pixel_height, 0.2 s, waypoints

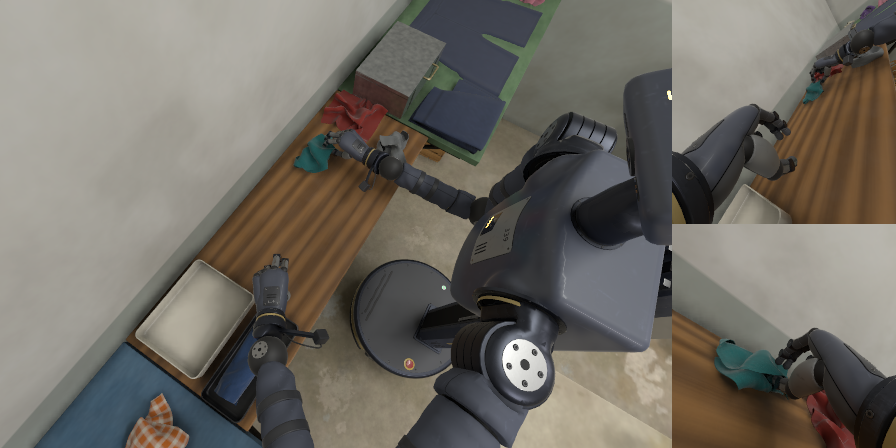R 33 826 613, -61 67 42, -55 -74 38, 15, tips 15 31 124, 24 61 125, 6 61 125, -10 40 66, -21 39 60. L -84 743 167, -3 88 47, 6 47 -88, 35, tips 14 -22 124, 24 -72 125, 7 -72 125, -10 -40 66, -21 -39 60. Base. Camera 876, 6 92 38, 100 -7 0

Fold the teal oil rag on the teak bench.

R329147049500500500492t500505500i500497500m500495500r500501500l500500501 L282273132500500500501t500499500i500501500m500500500r500500499l500500500
